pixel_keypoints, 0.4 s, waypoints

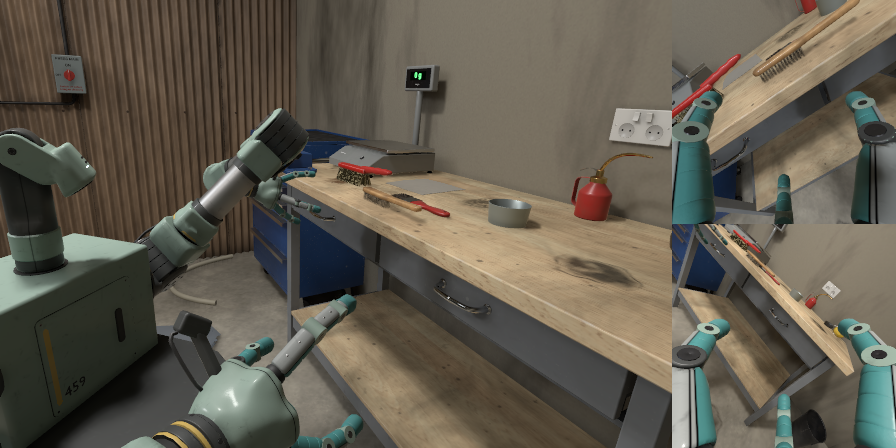R -20 144 429, 52 -16 84, 85 3 -52, 132, tips 0 -74 147, 64 37 147, -64 37 147. L -80 -63 1131, 89 22 41, 33 30 -89, 142, tips 0 82 147, 71 -41 147, -71 -41 147. Camera 447, 3 -95 -30

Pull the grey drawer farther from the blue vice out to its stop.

R458736726483682651564669695t500511500i486492500m514492500 L430450501479477501463456501
